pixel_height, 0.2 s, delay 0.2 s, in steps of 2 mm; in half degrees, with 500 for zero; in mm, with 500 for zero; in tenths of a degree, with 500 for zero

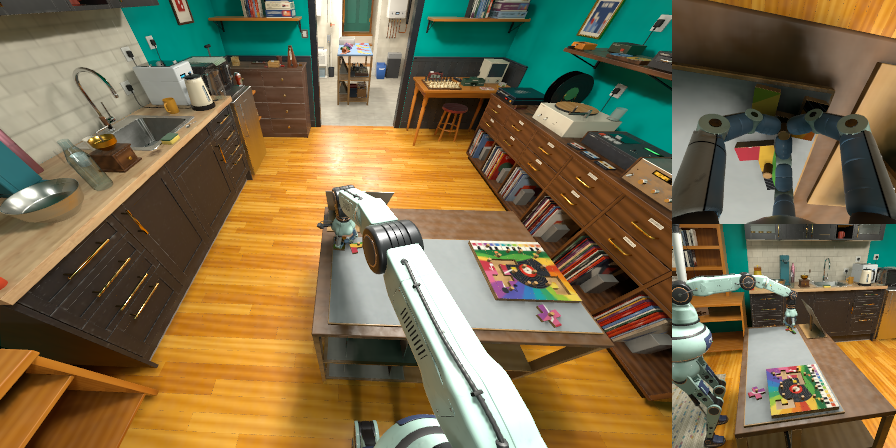R 29 741 608, 0 100 0, 39 0 92, 9, tips 0 -13 133, 11 6 134, -11 6 133. Base. Camera 1563, 0 72 70, 100 0 0

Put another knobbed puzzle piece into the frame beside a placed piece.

R348238428500500500491t500509494i488493490m511494490 B500500500
